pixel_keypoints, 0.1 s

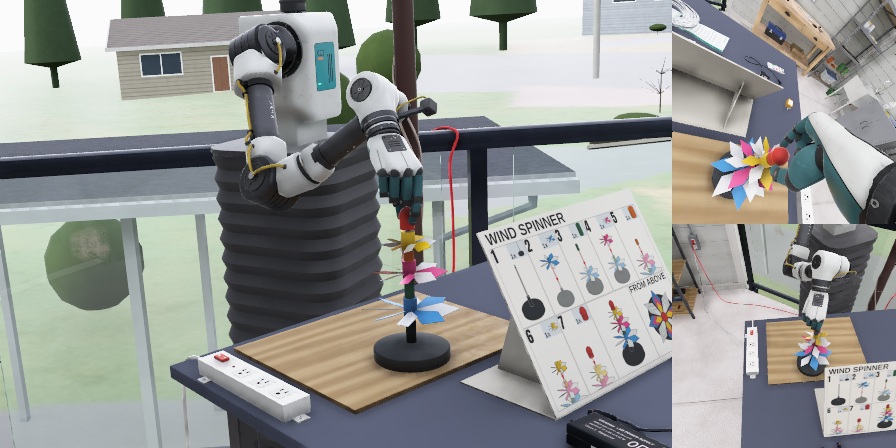R 120 -17 1404, 5 97 23, 32 21 -93, 18, tips 15 24 124, 16 69 125, 7 44 65, -9 40 58, -22 40 53. Base. Camera 595, -6 -97 -24

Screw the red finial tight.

R567379500562482496576485505t500500500i500500500m500500501r500500500l500500501 B500500500
